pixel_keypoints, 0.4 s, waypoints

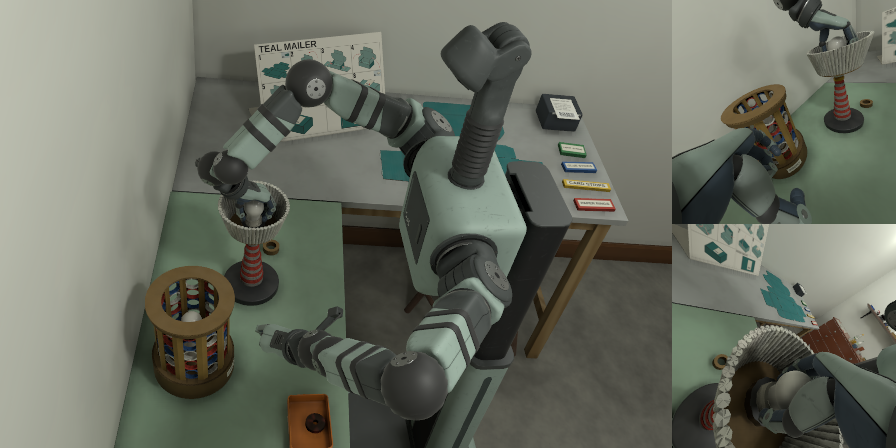R -191 -22 1582, -12 71 69, 87 -27 42, 36, tips 13 16 105, 17 64 105, 3 64 105, -10 58 102. L -106 238 1391, 7 34 94, 93 32 -18, 31, tips 13 -10 91, 13 -70 91, 5 -36 62, -8 -34 55. Base. Camera 1368, 11 -70 -70

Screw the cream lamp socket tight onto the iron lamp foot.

R418425499412501490420470508t500491500i500509500m500508500r500514500 L438658500459683499435668500t500501500i500500500m500500500r500500499 B500500500
